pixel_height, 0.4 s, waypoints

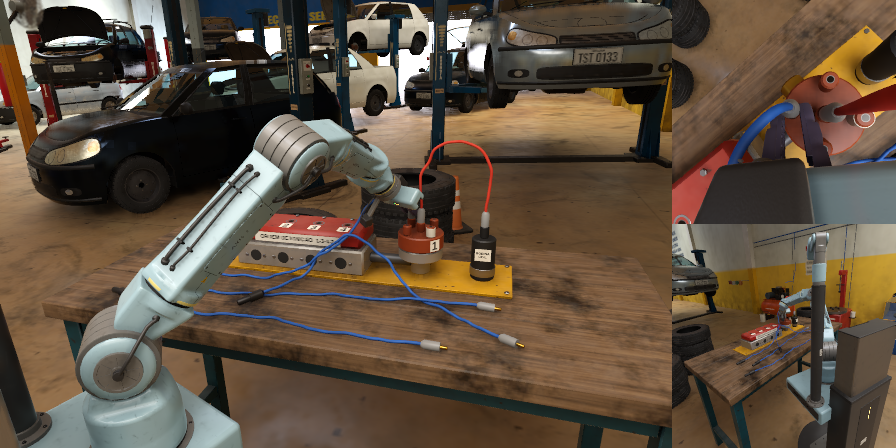R 160 364 1119, 54 70 46, 66 -1 -75, 16. Base. Camera 529, -2 33 94, 100 5 0

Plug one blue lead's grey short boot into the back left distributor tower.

R406208164498500503484 B500500500
